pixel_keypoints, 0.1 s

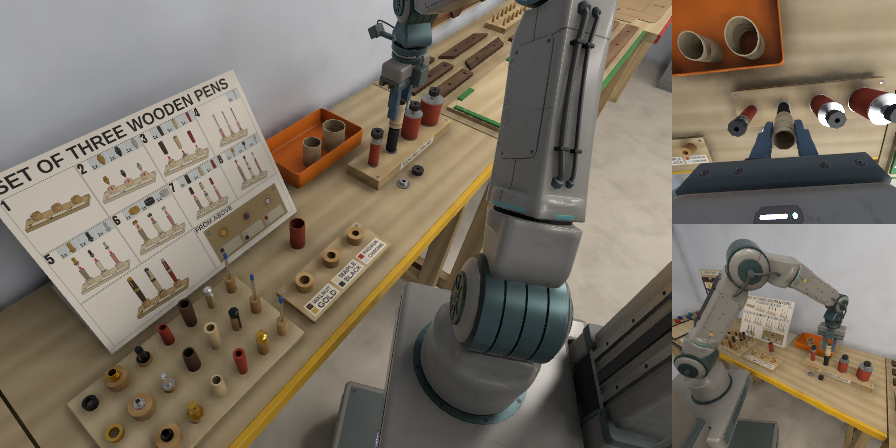R 136 -250 921, -5 67 74, 64 -54 54, 29. Base. Camera 1495, 5 -68 -73

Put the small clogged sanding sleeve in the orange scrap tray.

R572231476556319480567308477
